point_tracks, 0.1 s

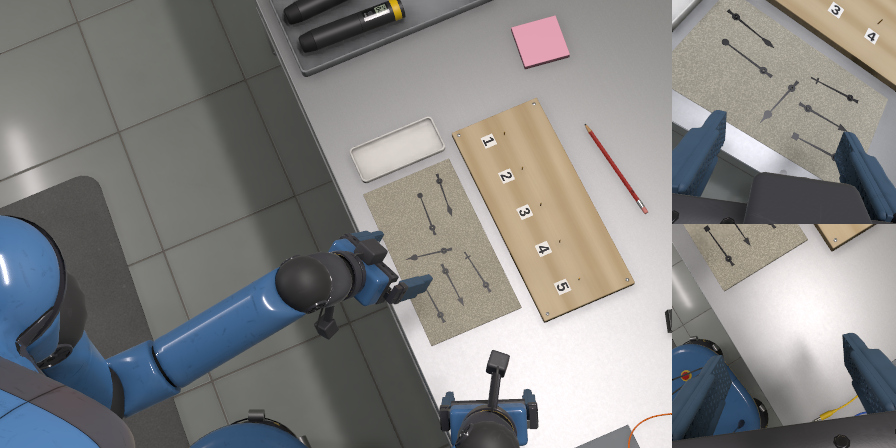R 208 243 1526, 14 -11 98, 99 -5 -14, 94. L 92 56 1666, 61 -11 79, 66 61 -43, 94. Camera 1672, -9 -33 -94
0: (487.7, 427.1, 1.407)
1: (445.9, 402.8, 1.534)
2: (530.3, 400.3, 1.517)
10: (348.7, 272.4, 1.571)
11: (423.7, 285.3, 1.641)
12: (370.9, 237.3, 1.690)

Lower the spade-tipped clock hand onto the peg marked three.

0: (487.8, 427.2, 1.408)
1: (446.1, 402.9, 1.534)
2: (530.5, 400.3, 1.518)
10: (354.8, 282.6, 1.573)
11: (426.4, 299.4, 1.647)
12: (381.4, 240.7, 1.686)
